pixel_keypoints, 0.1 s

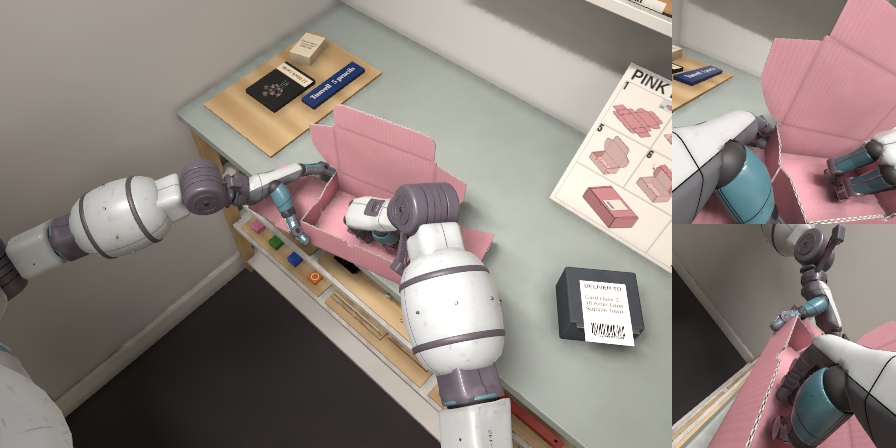R 83 28 1132, 22 37 90, -84 -40 37, 22, tips 21 35 153, 30 76 154, 6 81 155. L -26 -26 1179, 75 62 23, -47 75 -48, 119, tips 21 19 147, 28 -148 141, 4 -146 144. Base. Camera 1780, -7 -56 -82

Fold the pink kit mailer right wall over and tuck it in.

R530492514552534510530519514t500500500i502519504m500500500 L445428503472519501504448502t503490503i501505502m501506502 B500500500
